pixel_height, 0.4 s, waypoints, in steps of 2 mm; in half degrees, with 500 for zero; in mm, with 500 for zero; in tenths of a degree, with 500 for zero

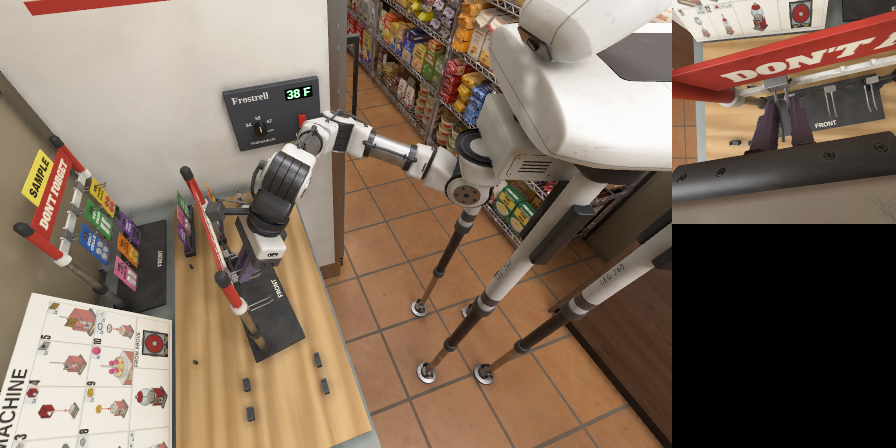R -186 520 304, -47 85 -25, -47 0 88, 14. Base. Camera 1683, -1 78 63, 100 1 0

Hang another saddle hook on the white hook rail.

R243273576501501501486 B500500500
